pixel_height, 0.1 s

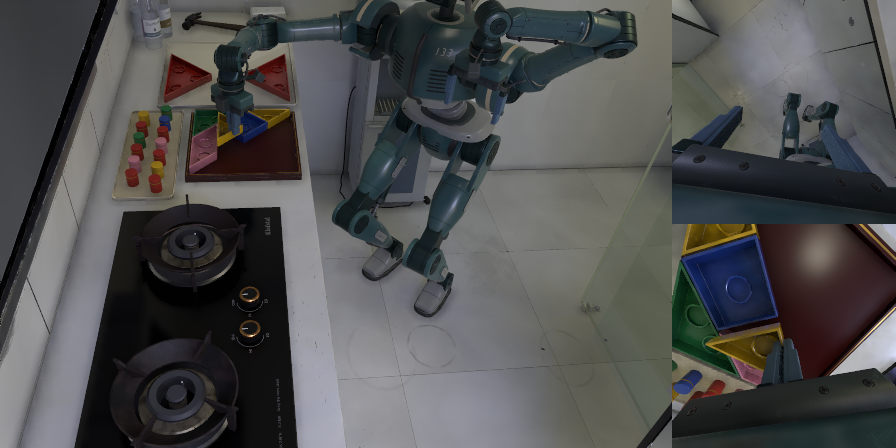R -218 943 1397, 0 100 1, 78 0 -62, 3. L 350 727 1208, 0 100 0, -78 0 62, 110. Base. Camera 1021, 4 67 74, 100 -6 0

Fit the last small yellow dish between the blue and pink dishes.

R233130075500500500497 L471107294 B500500500
